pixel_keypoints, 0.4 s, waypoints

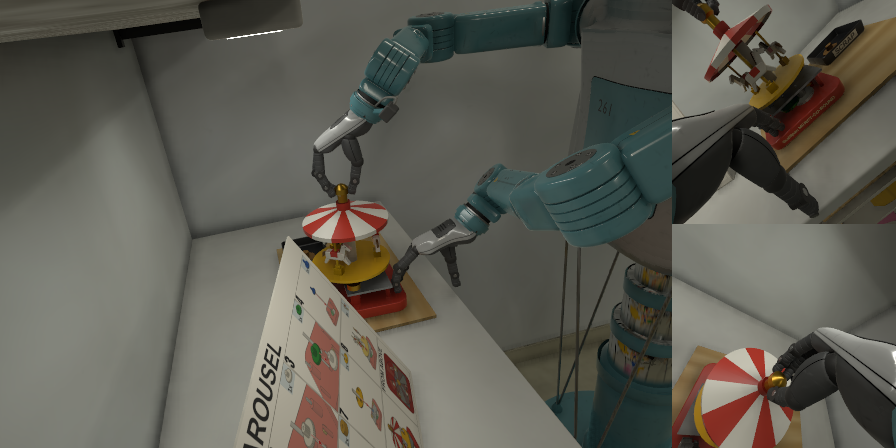R 9 -65 814, 13 89 44, -97 2 25, 19, tips 14 29 125, 24 62 126, 6 62 125. L 174 112 869, -4 91 42, 99 -3 15, 96, tips 15 12 123, 24 -106 124, 7 -106 125. Base. Camera 1338, -13 -89 -44

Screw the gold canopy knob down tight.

R495346499508446497499443503t503513496i499493498m500497499 L597503501617585500562590502t500499500i500500500m500504501 B500500500
